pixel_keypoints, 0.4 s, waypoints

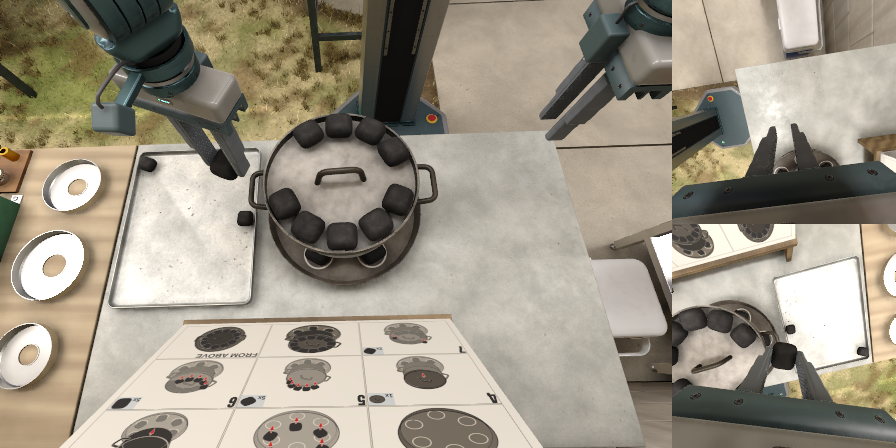R -167 -95 479, 2 36 93, -93 -33 15, 43. L 326 -152 471, 3 35 94, 2 94 -35, 27. Camera 1426, -3 -34 -94

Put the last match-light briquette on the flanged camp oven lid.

R430305615462392591432375591 L781245500
